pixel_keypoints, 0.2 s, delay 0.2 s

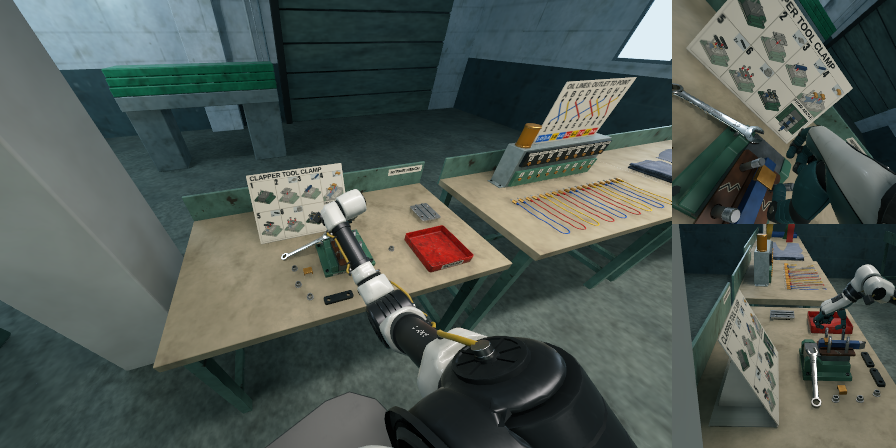R 32 24 845, 17 72 68, -30 -62 73, 24, tips 17 20 107, 17 74 107, 6 43 74, -10 40 66, -21 39 60. Base. Camera 1568, 0 -76 -65

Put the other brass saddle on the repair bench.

R503479518510522512506508521t500500500i500500500m500500500r500500499l501500499
